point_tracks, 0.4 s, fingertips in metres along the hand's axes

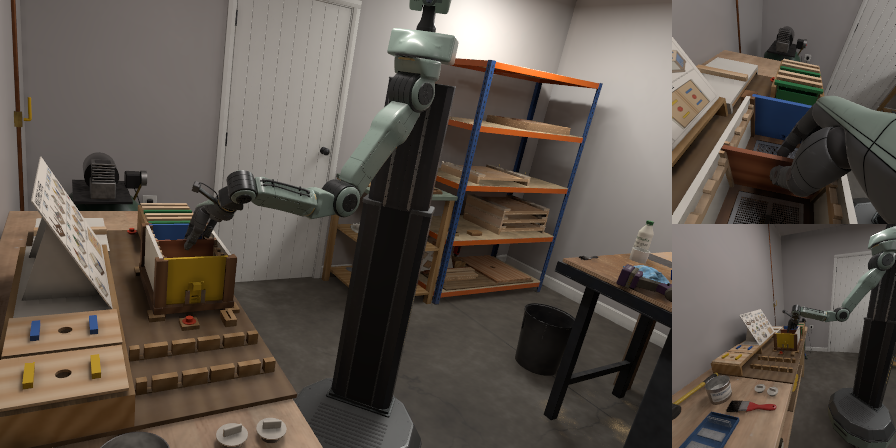R -419 50 1374, -53 84 11, -31 -31 90, 4, tips 19 40 149, 21 73 150, 8 52 89, -13 49 79. Base. Camera 679, 15 -94 -29
0: (208.8, 205.1, 1.361)
1: (187.7, 242.2, 1.363)
2: (187.4, 239.3, 1.384)
3 thumb: (0.019, 0.040, 0.149)
4 index: (0.021, 0.073, 0.150)
5 middle: (0.008, 0.052, 0.089)
6 ring: (-0.013, 0.049, 0.079)
base: (0.000, 0.000, 0.000)

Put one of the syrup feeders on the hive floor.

0: (209.4, 192.7, 1.356)
1: (188.3, 230.3, 1.355)
2: (187.9, 226.9, 1.382)
3 thumb: (0.019, 0.035, 0.149)
4 index: (0.020, 0.077, 0.150)
5 middle: (0.008, 0.052, 0.090)
6 ring: (-0.013, 0.049, 0.080)
